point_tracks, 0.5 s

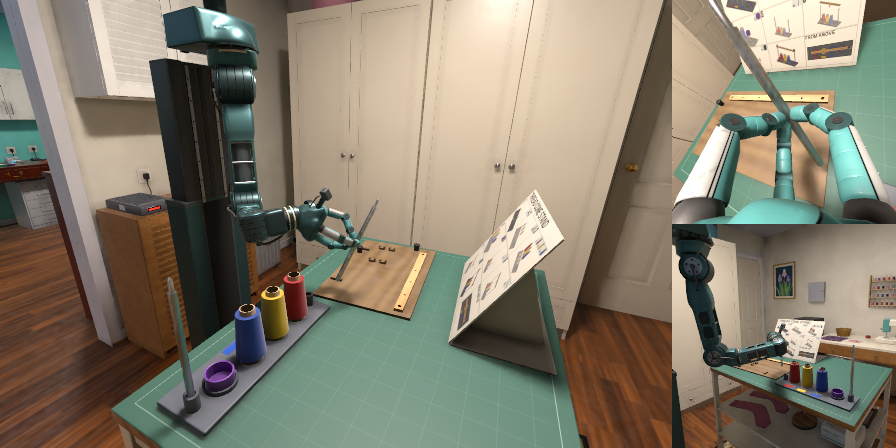R 44 41 789, 89 42 18, -34 87 -35, 4, tips 0 -6 147, 15 8 151, -7 4 149. Base. Camera 452, 0 -95 -32
0: (309.4, 219.3, 0.766)
1: (354.0, 235.3, 0.793)
2: (351.0, 243.7, 0.784)
3: (0.000, -0.006, 0.147)
4: (0.015, 0.008, 0.151)
5: (-0.007, 0.004, 0.149)
base: (0.000, 0.000, 0.000)

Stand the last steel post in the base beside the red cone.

0: (285.1, 222.9, 0.773)
1: (334.3, 227.2, 0.764)
2: (329.1, 244.5, 0.754)
3: (0.000, 0.012, 0.134)
4: (-0.023, -0.013, 0.120)
5: (0.021, -0.012, 0.123)
